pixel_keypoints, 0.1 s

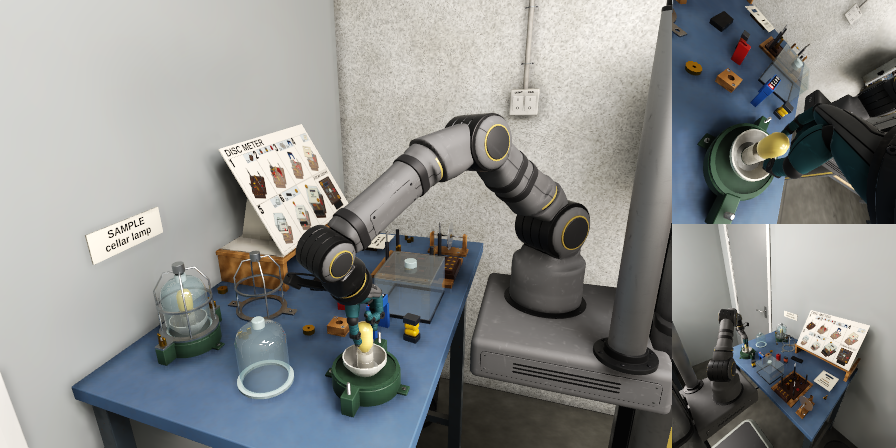R 51 181 760, 7 94 34, 59 -31 74, 23, tips 13 14 104, 13 63 105, 6 36 62. Base. Camera 532, -6 -94 -33

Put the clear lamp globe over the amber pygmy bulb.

R525556500521664495535643502t500498500i500503500m500500501 B500500500
